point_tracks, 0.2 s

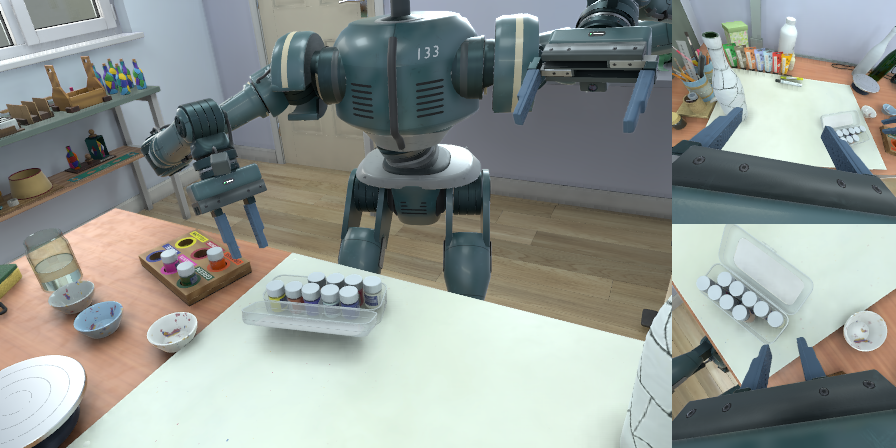R -141 35 795, 33 93 13, -82 35 -45, 36. L 278 -127 582, -44 84 -31, -78 -19 59, 110. Base. Camera 501, -11 -87 -48
0: (220.2, 174.2, 0.780)
1: (262.9, 238.4, 0.808)
2: (231.3, 251.5, 0.782)
10: (599.7, 40.3, 0.619)
11: (516.3, 111.4, 0.621)
12: (634.6, 118.4, 0.543)
base: (0.000, 0.000, 0.000)

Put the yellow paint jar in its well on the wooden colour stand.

0: (227.2, 181.1, 0.755)
1: (273.9, 244.0, 0.790)
2: (244.7, 259.8, 0.759)
10: (599.8, 40.4, 0.619)
11: (516.4, 111.5, 0.621)
12: (634.6, 118.5, 0.543)
